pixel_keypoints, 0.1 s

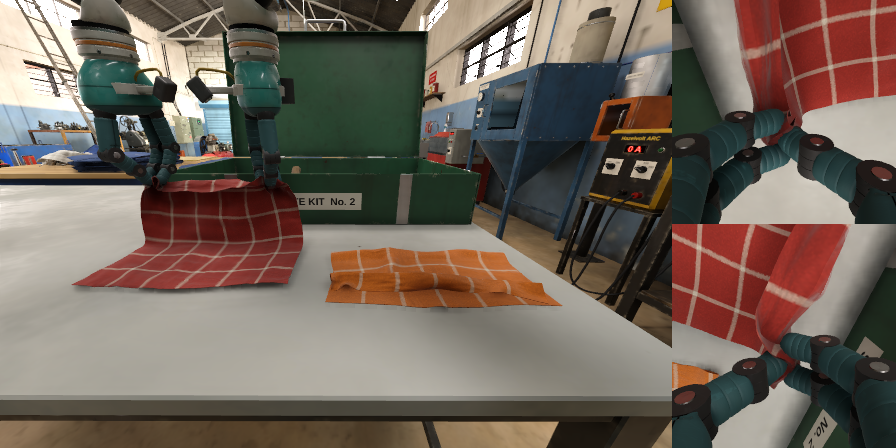R -103 -71 370, -1 90 44, -41 -40 82, 0, tips 0 -6 144, 12 6 146, -12 6 146. L -286 -73 369, -1 90 43, -29 41 -86, 0, tips 0 5 143, 12 -7 145, -12 -3 144. Base. Head 0 20. Camera 172, 0 -94 -34

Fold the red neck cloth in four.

R422298497434434496432429497t500506497i500494498m500494498 L285296498307432497321428498t500493497i500507497m500503499 B500500500 E500500
